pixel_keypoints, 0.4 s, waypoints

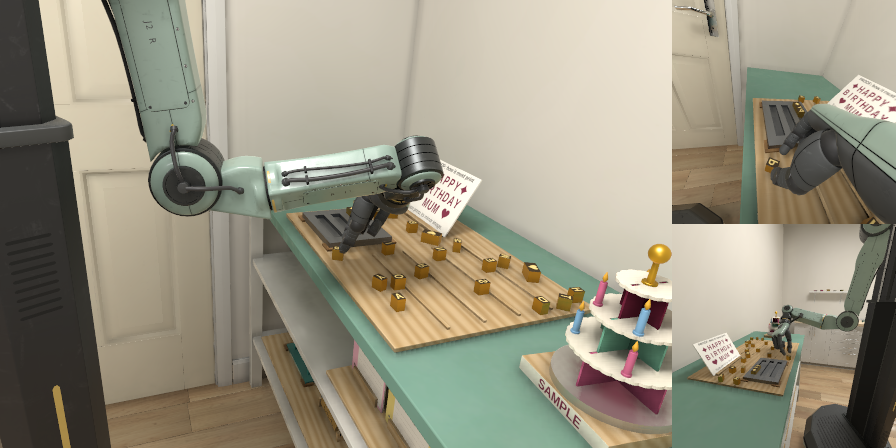R 22 30 983, -45 79 42, 15 -40 90, 13, tips 19 34 148, 21 79 150, 8 52 89, -13 49 79. Base. Camera 452, 6 -92 -38

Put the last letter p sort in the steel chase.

R535457507504535509506526503t500504499i500495499m500500499r500500500 B500500500
